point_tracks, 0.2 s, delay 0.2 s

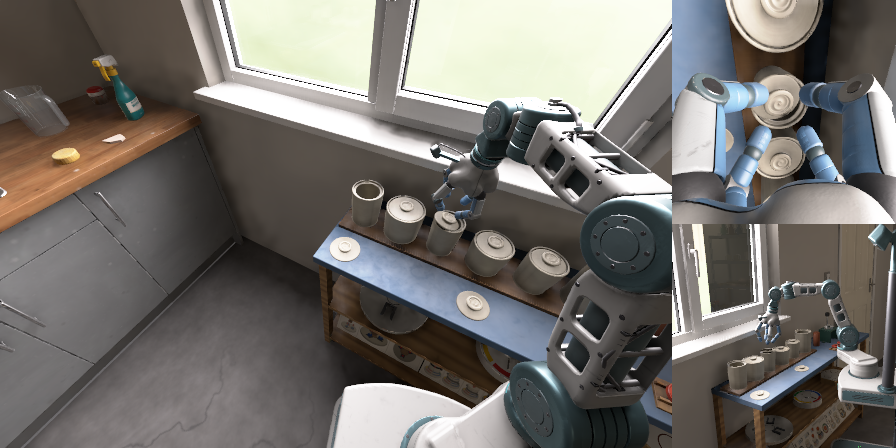R 305 -55 705, -2 50 87, 96 -22 15, 48, tips 0 -34 157, 34 0 157, 0 33 157, -33 0 157. Base. Camera 1443, 0 -68 -74
0: (474.0, 171.3, 0.601)
1: (440.7, 204.7, 0.700)
2: (464.4, 199.1, 0.710)
3: (0.000, -0.034, 0.157)
4: (0.034, 0.000, 0.157)
5: (0.000, 0.033, 0.157)
6: (-0.033, 0.000, 0.157)
base: (0.000, 0.000, 0.000)

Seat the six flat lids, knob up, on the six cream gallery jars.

0: (480.9, 174.0, 0.634)
1: (443.1, 208.9, 0.714)
2: (463.6, 207.3, 0.736)
4: (0.033, 0.000, 0.158)
5: (0.000, 0.033, 0.158)
